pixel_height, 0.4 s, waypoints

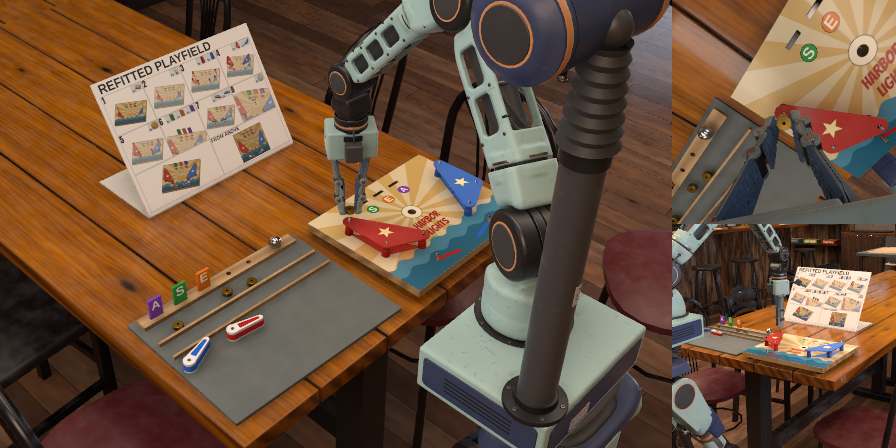R 29 1046 1422, 0 100 0, 99 0 12, 19. Base. Camera 1154, 0 61 79, 100 0 0

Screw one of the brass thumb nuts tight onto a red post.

R348205101500500500494 B500500500
